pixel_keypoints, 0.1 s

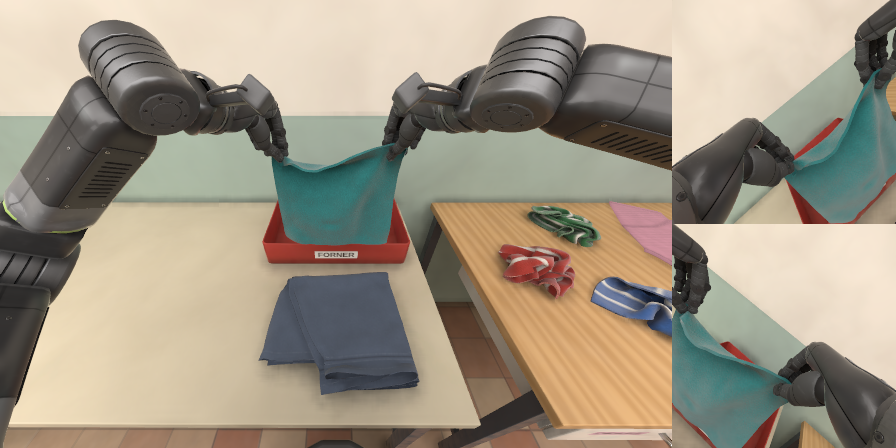R 105 -137 423, -17 45 87, -23 -88 41, 0, tips 17 42 125, 22 54 126, 4 50 126, -13 47 122, -28 49 109. L -107 -135 422, 18 46 87, -25 88 -41, 0, tips 15 -40 125, 21 -51 126, 4 -52 126, -13 -47 122, -28 -49 110. Base. Head 0 34. Camera 548, 0 -78 -63

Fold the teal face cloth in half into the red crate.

R586298499555397499552385499t503537481i498479490m501489494r500500500l500500500 L408300500440398500444386500t504465482i498520490m501511494r500500500l500500500 B500500500 E500500
